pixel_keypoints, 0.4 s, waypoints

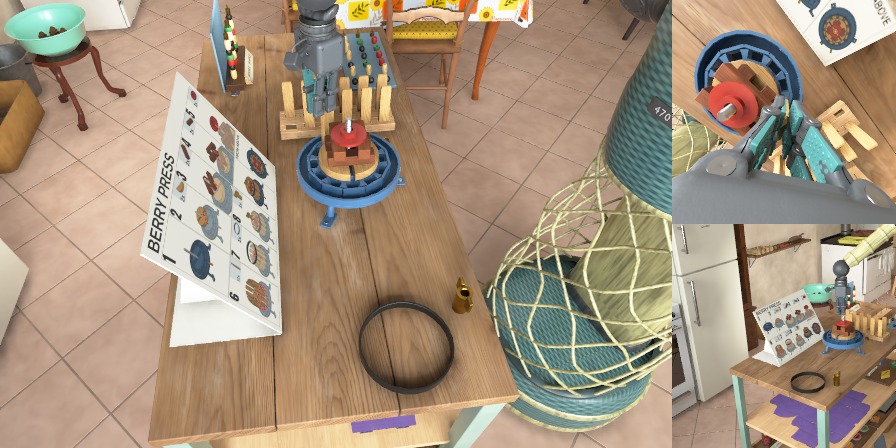R -29 -239 896, 1 64 76, -59 -61 52, 8. Base. Camera 726, -1 -64 -77

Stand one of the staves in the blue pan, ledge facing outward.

R482242509487329511481323506 B500500500
